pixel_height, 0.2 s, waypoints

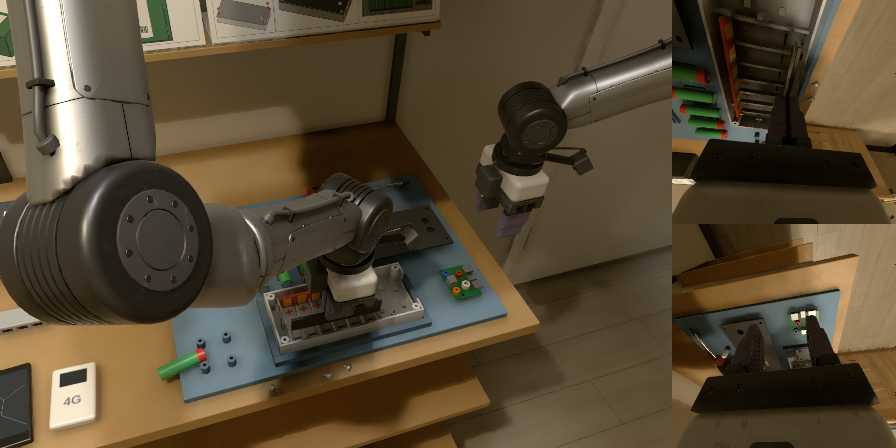R 271 564 615, 0 100 0, 32 0 -95, 51. L 29 607 467, -5 100 -1, 32 0 -95, 3. Base. Camera 688, 3 69 72, 100 -4 0

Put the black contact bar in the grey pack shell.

L337309072500500500497 B500500500
